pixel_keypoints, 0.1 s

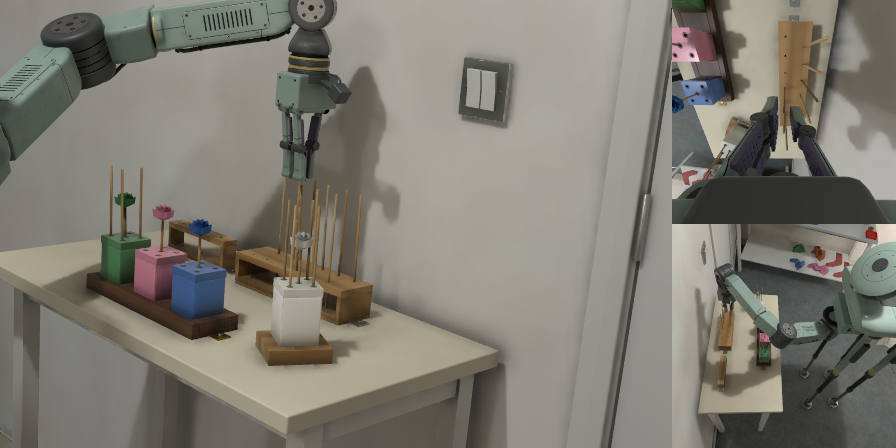R -55 -88 1632, -8 97 23, 71 -11 69, 15. Base. Camera 520, 8 -97 -23

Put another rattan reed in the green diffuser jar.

R469309501456424501472421501 B500500500
